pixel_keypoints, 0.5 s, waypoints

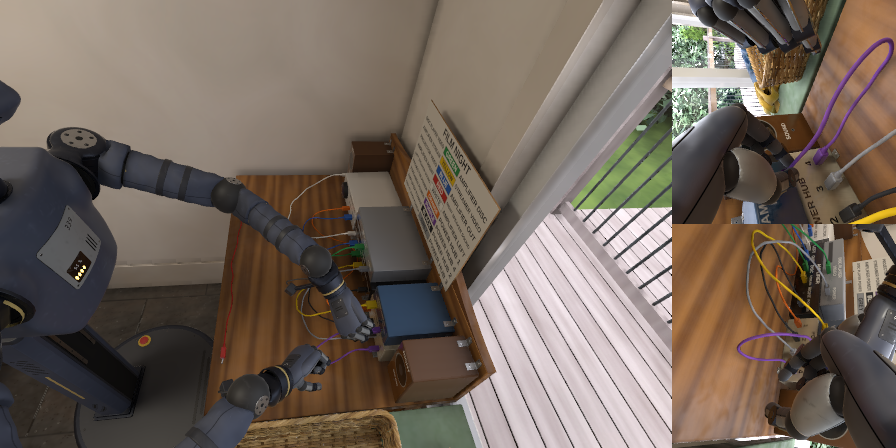R -38 349 751, 53 63 56, 21 -74 63, 14, tips 15 26 124, 15 68 125, 6 43 74, -10 40 66, -21 40 59. L 68 264 807, 59 48 65, -11 -75 65, 0, tips 16 -38 124, 16 -55 125, 6 -44 73, -10 -40 65, -21 -39 59. Base. Camera 870, 9 -67 -74

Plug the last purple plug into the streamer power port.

R450693500481736500484713500t500500500i500500500m500500500r500500500l500500500 L499636500t500497499i500503499m500500496r500499496l500499496 B500500500
